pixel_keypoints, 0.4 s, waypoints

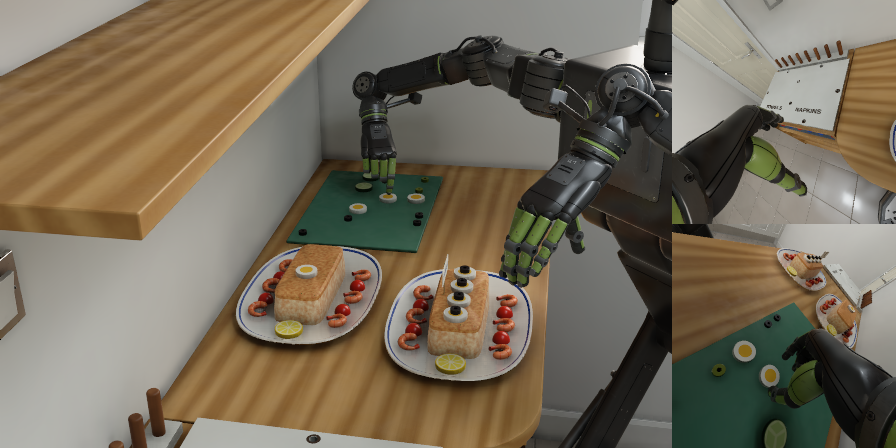R 115 -93 2066, 5 90 42, 11 42 -90, 31, tips 16 15 124, 15 78 125, 7 44 74, -10 40 66, -21 39 60. L 263 42 1147, 4 90 43, 85 -26 46, 96, tips 15 12 123, 21 -106 124, 4 -106 125, -13 -107 122, -28 -104 102. Base. Camera 858, -4 -90 -43

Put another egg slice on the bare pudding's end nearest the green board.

R549366503547433504552447502t500500500i500500500m500500500r500500500l500500500 L711417500 B500500500
